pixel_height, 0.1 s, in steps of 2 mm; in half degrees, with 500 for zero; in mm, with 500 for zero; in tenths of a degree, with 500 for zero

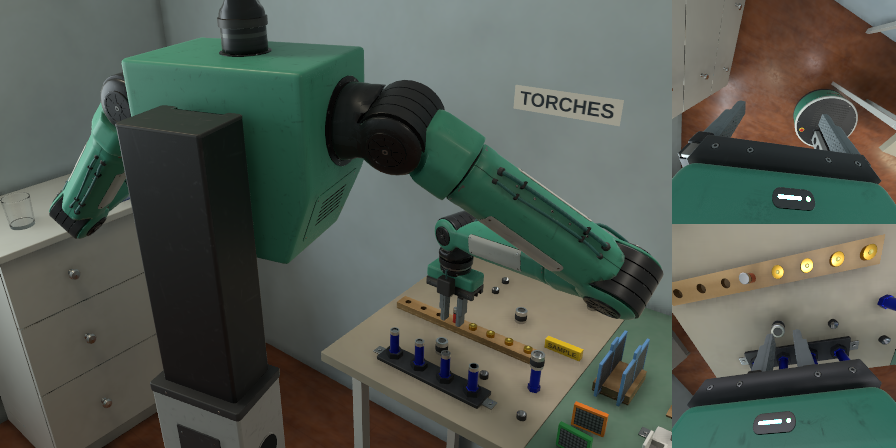R 223 788 1134, -1 100 0, 75 1 -66, 27. L -390 668 1565, 0 100 0, 89 0 -45, 110. Base. Camera 1661, -2 44 90, 100 4 0

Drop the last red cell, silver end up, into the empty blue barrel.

R454304435500500500500 L199195497500500500500 B500500500
